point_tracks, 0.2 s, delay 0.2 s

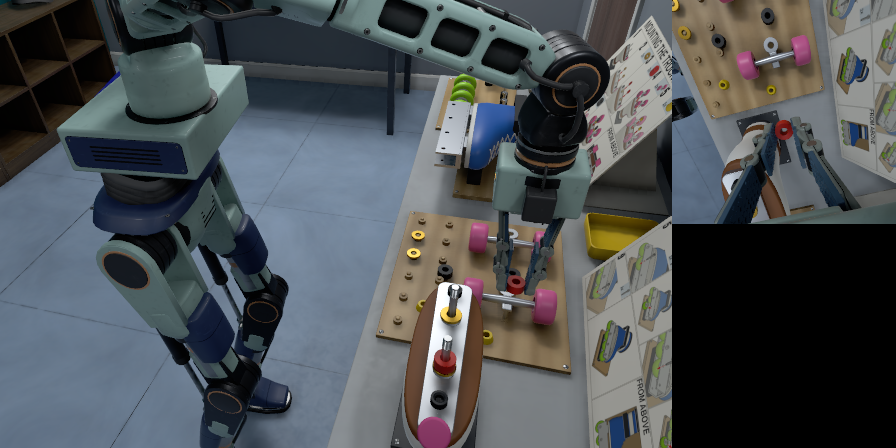R 240 69 696, 5 78 62, 96 13 -24, 23. Base. Camera 684, -4 -78 -63
0: (533.0, 201.7, 0.622)
1: (499.7, 272.5, 0.701)
2: (533.5, 277.4, 0.691)
base: (0.000, 0.000, 0.000)

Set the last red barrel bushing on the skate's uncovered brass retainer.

0: (507.7, 165.5, 0.544)
1: (482.6, 250.7, 0.621)
2: (500.2, 253.2, 0.617)
